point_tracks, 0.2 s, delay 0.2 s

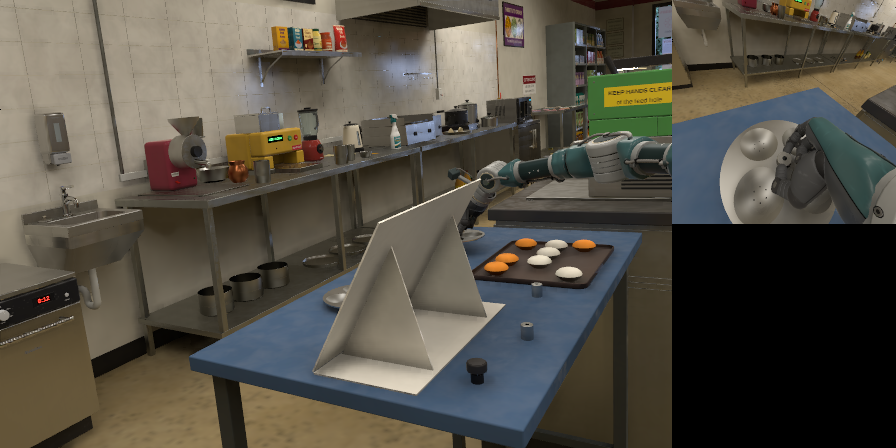R 330 35 1702, -32 94 15, -9 -19 98, 7, tips 18 30 107, 18 61 109, 6 43 64, -10 41 58, -21 40 53. Base. Camera 440, -9 -98 -20
0: (466.3, 195.4, 1.684)
1: (452.9, 236.4, 1.689)
2: (450.2, 234.5, 1.715)
3: (0.018, 0.030, 0.107)
4: (0.018, 0.061, 0.109)
5: (0.006, 0.043, 0.064)
6: (-0.010, 0.041, 0.058)
7: (-0.021, 0.040, 0.053)
base: (0.000, 0.000, 0.000)

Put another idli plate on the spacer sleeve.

0: (464.8, 189.4, 1.671)
1: (450.9, 230.5, 1.680)
2: (449.0, 229.1, 1.699)
3: (0.018, 0.039, 0.103)
4: (0.020, 0.050, 0.103)
5: (0.007, 0.044, 0.063)
6: (-0.011, 0.042, 0.056)
7: (-0.021, 0.041, 0.051)
